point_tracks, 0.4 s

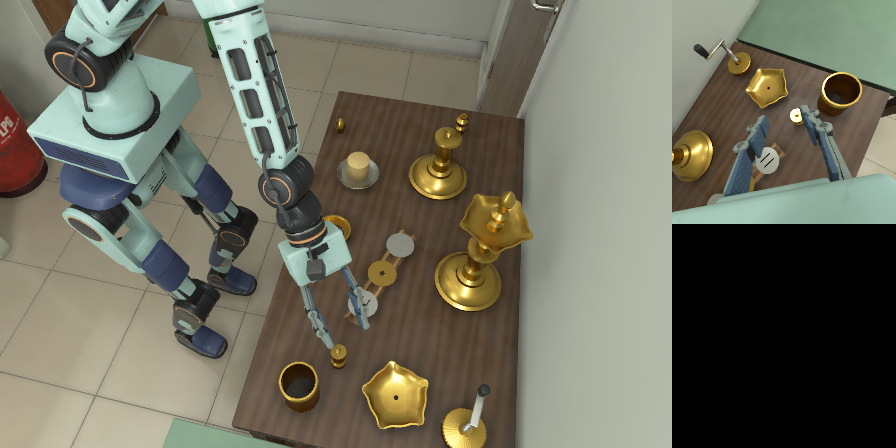R 13 175 851, 31 85 42, -88 42 -22, 56. Base. Camera 932, -1 -54 -84
0: (320.2, 267.9, 0.801)
1: (361.7, 314.5, 0.859)
2: (322.9, 335.2, 0.843)
base: (0.000, 0.000, 0.000)

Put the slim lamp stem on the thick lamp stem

0: (312.5, 277.1, 0.800)
1: (355.2, 324.9, 0.854)
2: (316.4, 346.5, 0.834)
